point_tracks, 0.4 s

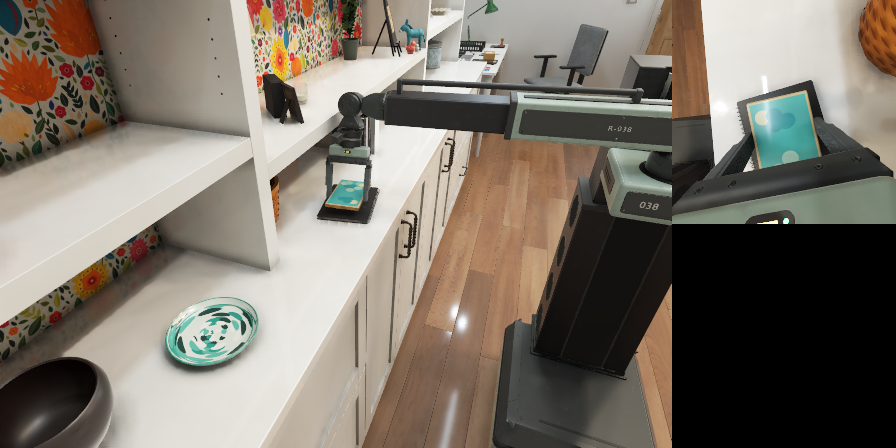R 33 -86 1205, -5 95 32, -96 -13 26, 99. Camera 617, -3 -85 -53
0: (348.4, 153.2, 1.167)
1: (365.8, 196.1, 1.190)
2: (327.0, 191.5, 1.220)

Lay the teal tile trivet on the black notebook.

0: (348.4, 152.4, 1.172)
1: (364.0, 195.0, 1.196)
2: (328.6, 190.7, 1.225)
